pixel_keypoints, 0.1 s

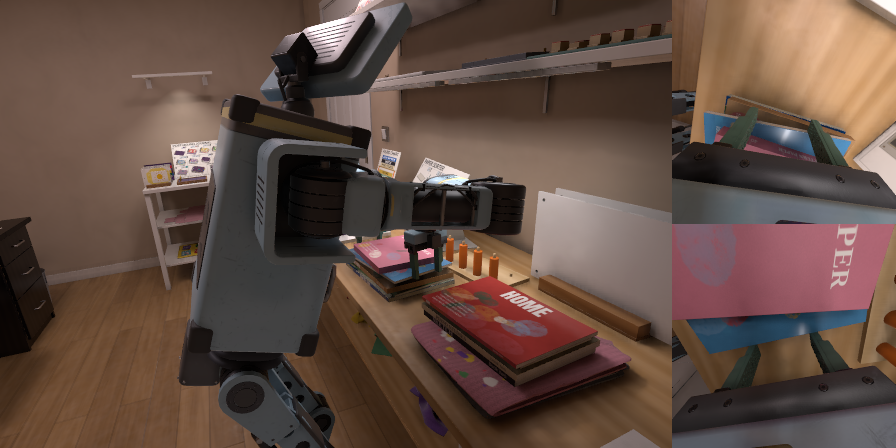R 252 129 1058, 10 96 26, 88 -20 42, 70. L 115 57 1308, 5 93 35, 88 -20 42, 70. Base. Camera 535, -7 -95 -31

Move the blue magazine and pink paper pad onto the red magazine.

R594495468579565470608552474 L537465468549513466527522466 B500500500
